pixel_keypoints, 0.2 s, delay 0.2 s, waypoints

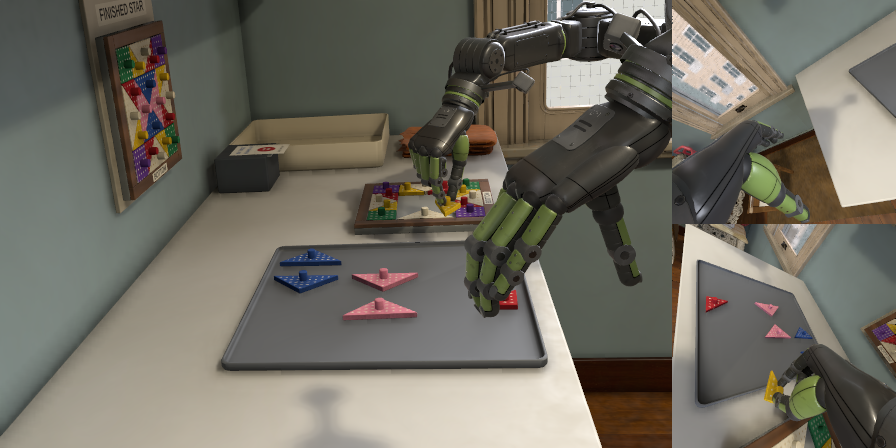R 173 -45 1231, 8 94 33, -76 28 -59, 2, tips 15 34 124, 16 57 126, 6 45 65, -10 41 58, -22 41 53. L 168 43 599, 8 94 33, 99 -11 8, 96, tips 15 12 123, 21 -106 124, 4 -106 125, -13 -107 122, -28 -104 102. Base. Camera 1223, -8 -94 -33

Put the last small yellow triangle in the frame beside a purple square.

R603336565608439563604443563t501506498i501493498m500500500r500500500l501500500 L719353500789569500643595499 B500500500
